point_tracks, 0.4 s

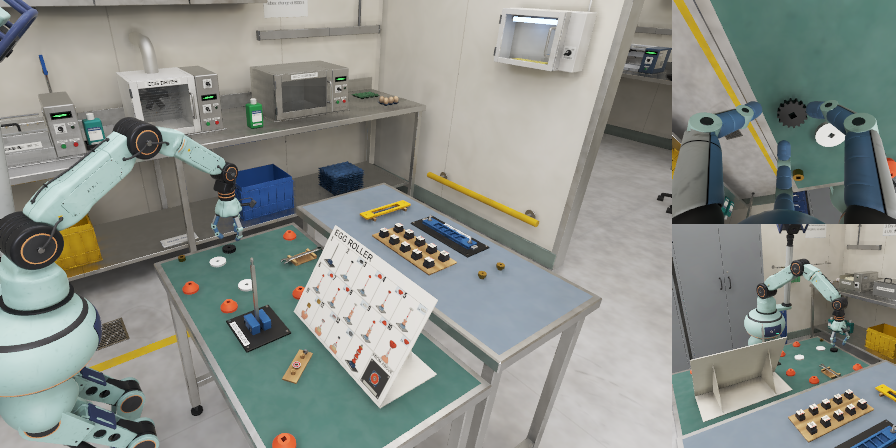R -392 37 1666, -1 87 49, -23 47 -85, 58, tips 0 -37 147, 32 19 147, -32 18 147. Base. Camera 902, 1 -88 -48
0: (227.0, 204.2, 1.608)
1: (234.9, 227.8, 1.699)
2: (225.9, 238.0, 1.633)
3: (0.000, -0.037, 0.147)
4: (0.032, 0.019, 0.147)
5: (-0.032, 0.018, 0.147)
base: (0.000, 0.000, 0.000)

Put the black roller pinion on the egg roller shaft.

0: (224.5, 214.8, 1.612)
1: (233.1, 237.8, 1.703)
2: (223.2, 248.3, 1.637)
4: (0.032, 0.018, 0.147)
5: (-0.032, 0.019, 0.147)
